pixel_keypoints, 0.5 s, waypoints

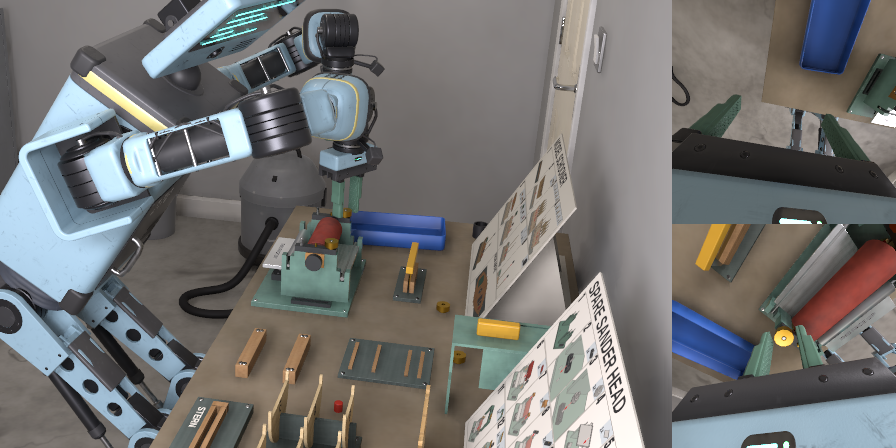R 19 -30 1715, -5 92 39, -71 24 -66, 32. L -2 -210 1932, -4 92 38, -18 37 -91, 110. Base. Camera 752, 4 -92 -38

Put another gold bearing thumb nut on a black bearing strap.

R524368483531453485509465481 B500500500
